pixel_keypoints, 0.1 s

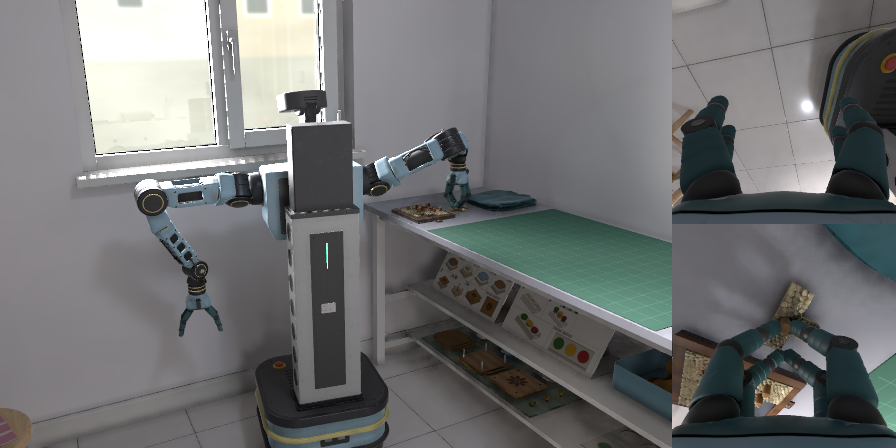R 477 -81 2342, 2 96 28, 82 14 -56, 7, tips 19 -10 131, 19 13 131, -19 6 130, -19 -6 130. L -470 361 2056, 2 96 28, 97 -9 24, 112, tips 19 66 131, 19 -66 131, -19 -66 131, -19 66 131. Base. Camera 1365, -2 -96 -28

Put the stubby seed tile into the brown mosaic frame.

R619416496616460495619461498t500507497i500488495m500490495r500509496 L362606500 B500500500
